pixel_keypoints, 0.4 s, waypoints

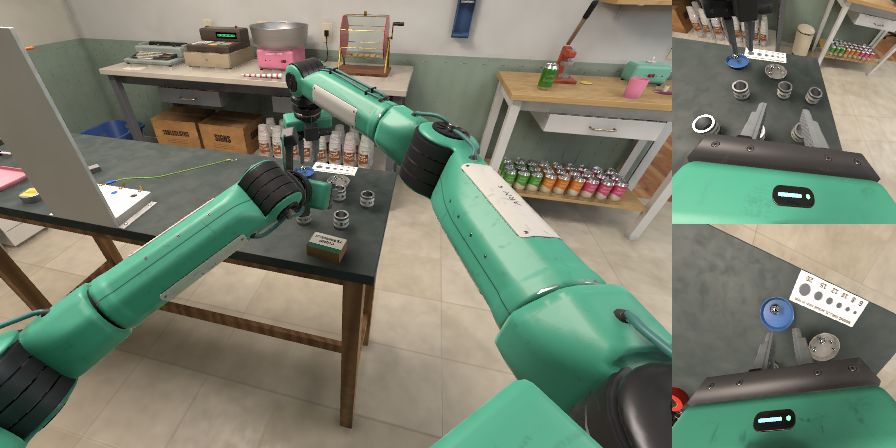R -74 -177 846, -4 69 73, 95 -20 24, 26. L -33 -70 668, 31 -11 95, 94 21 -28, 50. Camera 1266, 0 -79 -62

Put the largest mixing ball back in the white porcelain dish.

R467349531458406537475403536 L453451460495455466464446467
